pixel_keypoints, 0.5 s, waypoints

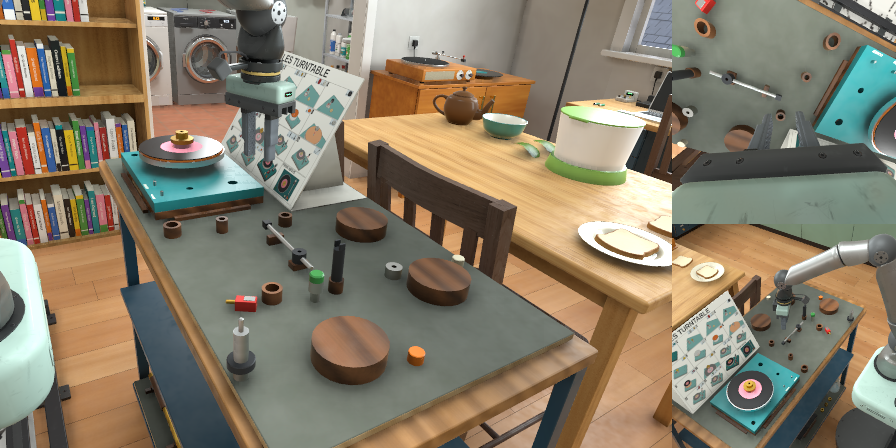R -132 -126 851, -8 89 45, -85 -30 44, 33. Base. Camera 1249, 8 -89 -44

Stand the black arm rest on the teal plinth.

R501362347505489345484468369 B500500500
